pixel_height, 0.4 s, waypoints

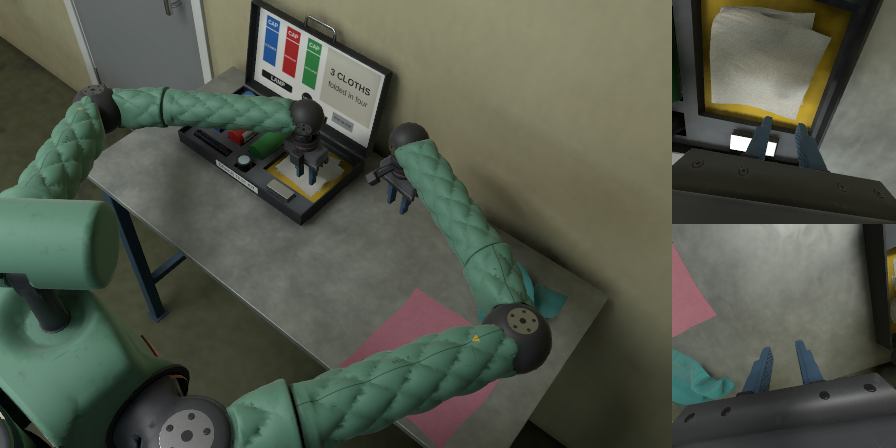R 190 1174 972, -1 100 0, -65 -1 76, 32. L -36 1247 1120, 0 100 0, 76 0 -65, 33. Base. Camera 1317, 3 79 61, 100 -3 0

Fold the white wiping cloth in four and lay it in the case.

R400206140500484500500 L305182040500499500500 B500500500
